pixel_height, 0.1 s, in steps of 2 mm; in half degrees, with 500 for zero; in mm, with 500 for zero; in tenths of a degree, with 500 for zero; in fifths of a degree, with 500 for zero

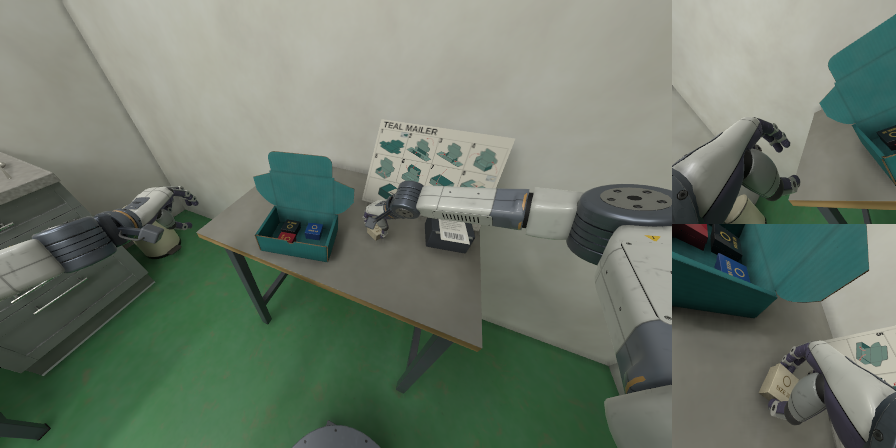R 135 518 525, 15 98 9, -53 0 85, 45, tips 15 18 124, 23 78 125, 7 78 125, -10 40 62, -21 40 56. L -374 369 433, 12 82 55, 0 56 -83, 43, tips 15 -18 125, 24 -76 126, 6 -76 126, -10 -40 67, -22 -39 59. Base. Head 0 43. Camera 1342, 0 68 73, 100 0 0

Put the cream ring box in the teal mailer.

R376228414500500500485t501514497i500491499m500492498r500500498l500501498 L188212486500500500499t500500500i500500500m500499501r500500500l500500500 B500500500
